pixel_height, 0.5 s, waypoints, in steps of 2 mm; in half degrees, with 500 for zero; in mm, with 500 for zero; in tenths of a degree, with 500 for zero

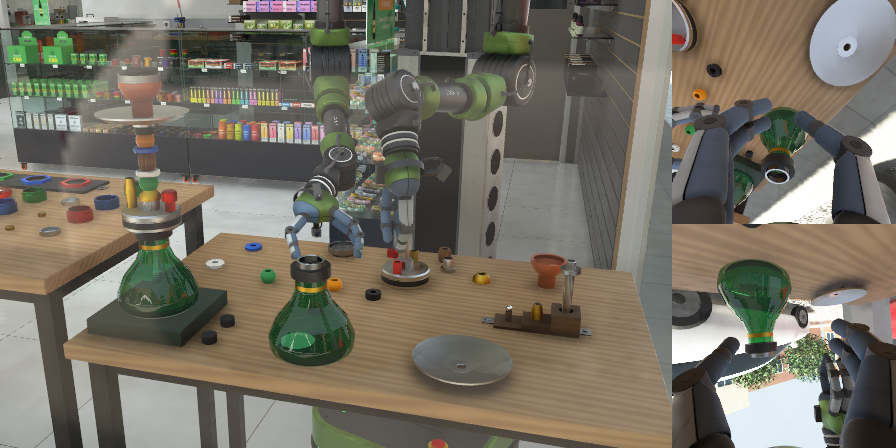R -18 441 1202, 20 47 -86, 97 0 23, 101, tips 0 -60 145, 12 58 146, -12 58 146. L 102 383 1094, -2 100 8, 16 8 -98, 25, tips 0 20 144, 12 -22 146, -12 -21 146. Base. Camera 1277, 0 31 95, 100 0 0

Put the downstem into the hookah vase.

R326249418t500500500i500500500m500499500 L479238443496414497509t500506501i500496501m500496501 B500500500
